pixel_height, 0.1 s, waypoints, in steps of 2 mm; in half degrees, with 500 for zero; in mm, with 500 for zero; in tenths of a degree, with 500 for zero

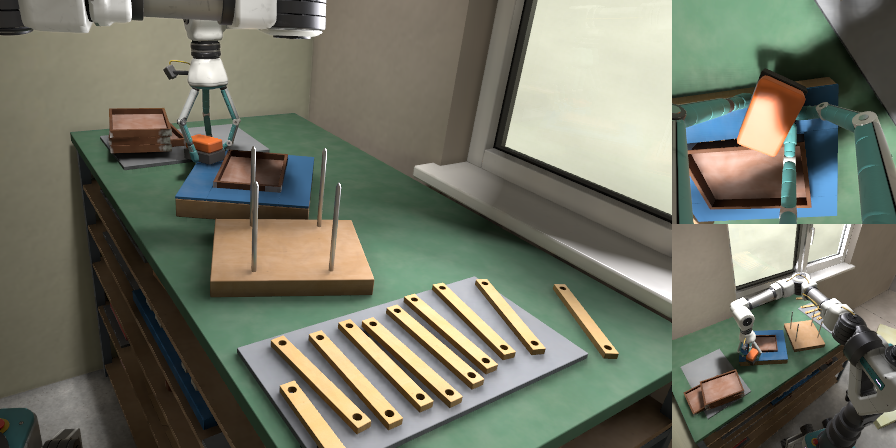R -235 433 1190, 6 100 -5, 62 0 78, 36, tips 0 -46 198, 13 10 196, -4 11 196. Base. Camera 1290, 4 44 90, 100 -8 0

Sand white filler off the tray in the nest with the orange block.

R211147430500500500485t500542489i498477494m495472495 B500500500
